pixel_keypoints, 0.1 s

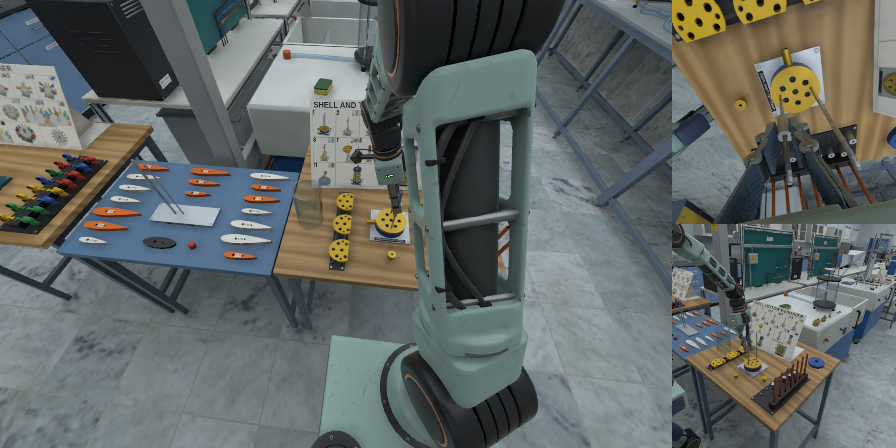R 171 -57 718, 29 59 75, 12 -80 59, 17. Base. Camera 704, 0 -59 -81

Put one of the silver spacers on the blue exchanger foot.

R551440553556488552556477543 B500500500
